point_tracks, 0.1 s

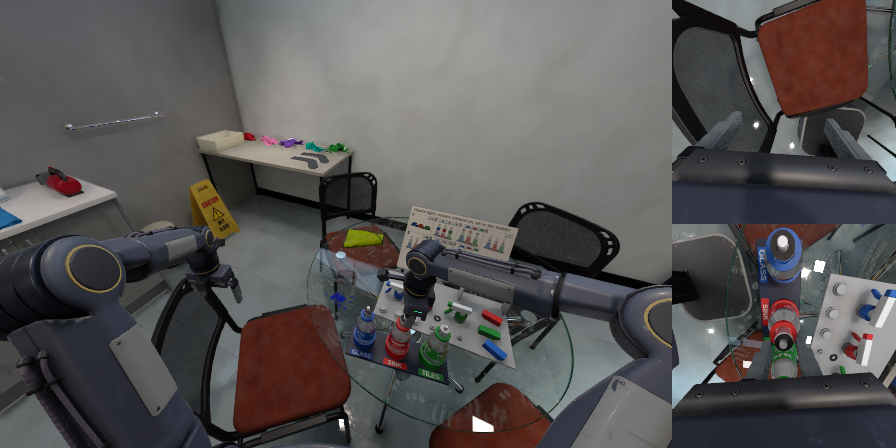R 201 259 625, 0 82 57, 19 -56 80, 32. L -355 222 688, 0 82 57, 99 7 -11, 110. Base. Camera 759, 0 -82 -57
0: (415.8, 287.7, 0.556)
1: (407.6, 324.5, 0.604)
2: (406.4, 307.8, 0.646)
10: (206.6, 267.7, 0.619)
11: (239.4, 297.7, 0.681)
12: (199.9, 293.0, 0.695)
base: (0.000, 0.000, 0.000)

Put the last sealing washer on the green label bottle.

0: (421.4, 282.2, 0.546)
1: (412.5, 320.1, 0.594)
2: (411.1, 303.4, 0.636)
10: (206.6, 267.8, 0.619)
11: (239.4, 297.7, 0.681)
12: (199.8, 293.0, 0.695)
